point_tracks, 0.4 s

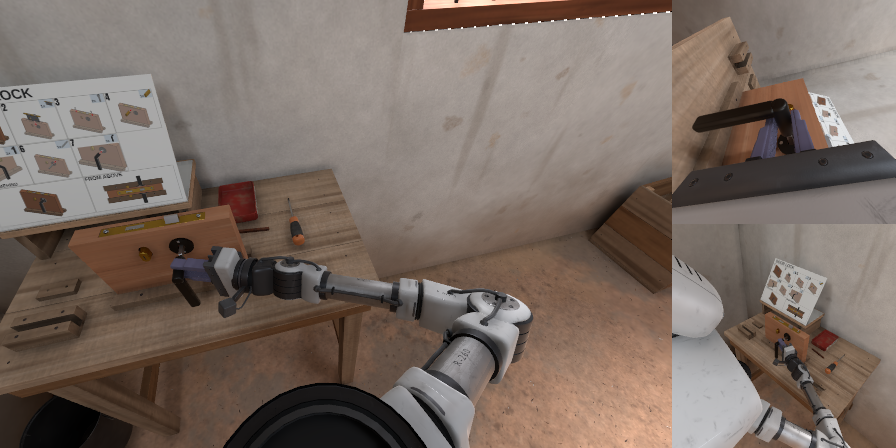R -312 90 596, -99 -8 8, -1 -68 -73, 20. Base. Camera 639, 0 -69 -73
0: (238.1, 273.2, 0.586)
1: (184.5, 273.1, 0.611)
2: (176.7, 261.7, 0.581)
base: (0.000, 0.000, 0.000)

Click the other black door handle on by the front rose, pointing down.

0: (238.0, 267.0, 0.596)
1: (183.4, 264.3, 0.613)
2: (179.7, 258.6, 0.599)
